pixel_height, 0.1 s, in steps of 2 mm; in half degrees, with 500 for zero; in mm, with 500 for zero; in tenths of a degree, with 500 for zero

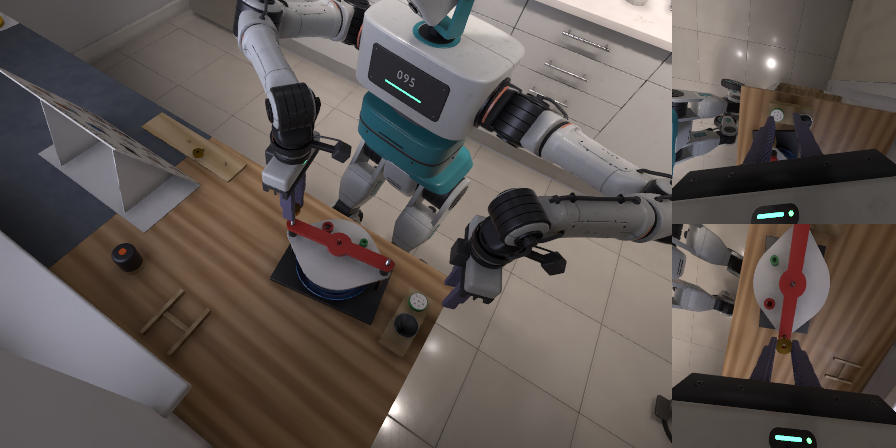R -34 638 440, 0 100 0, -40 0 -92, 27. L 272 650 273, 0 100 0, -26 0 -97, 34. Base. Camera 1647, 7 84 54, 100 -8 0

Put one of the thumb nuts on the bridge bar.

R292211497500500500473
